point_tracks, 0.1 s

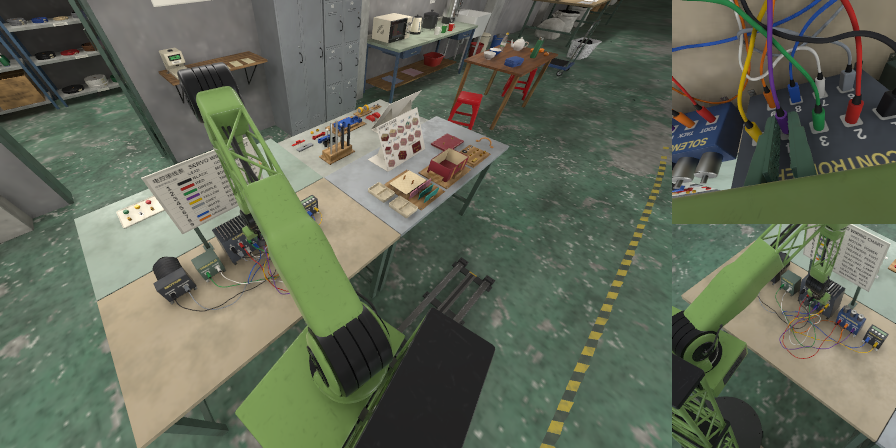R -377 67 1215, -22 43 88, -75 50 -44, 12. Base. Camera 1062, 0 -66 -75
0: (255.4, 226.6, 1.110)
1: (259.7, 235.2, 1.222)
2: (253.8, 238.7, 1.208)
base: (0.000, 0.000, 0.000)

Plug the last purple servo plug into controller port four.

0: (254.8, 225.9, 1.113)
1: (258.0, 235.1, 1.223)
2: (254.3, 237.3, 1.214)
